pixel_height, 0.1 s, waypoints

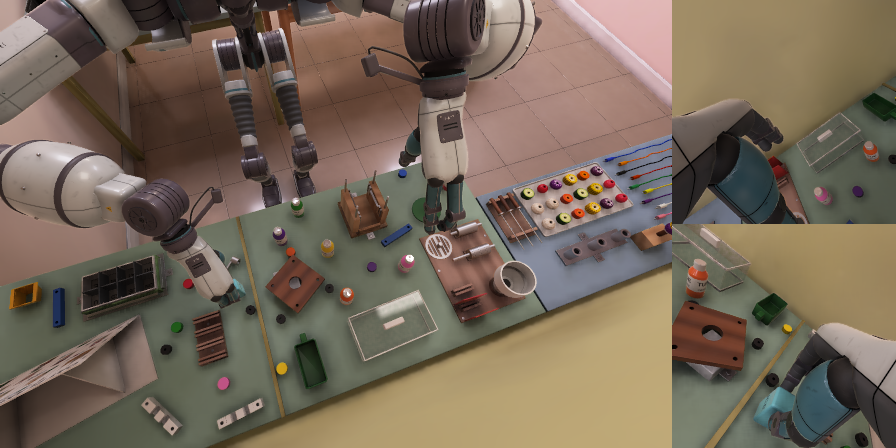R -247 701 167, 0 100 0, 48 0 -88, 13, tips 22 35 154, 23 84 155, 8 54 93. L 153 467 285, 0 100 0, -27 0 96, 119, tips 22 14 152, 30 -130 154, 6 -130 154. Base. Camera 767, 0 91 42, 100 0 0

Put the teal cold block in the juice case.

R222283086499501500487t500509498i501491498m500499496 L419190300 B500500500
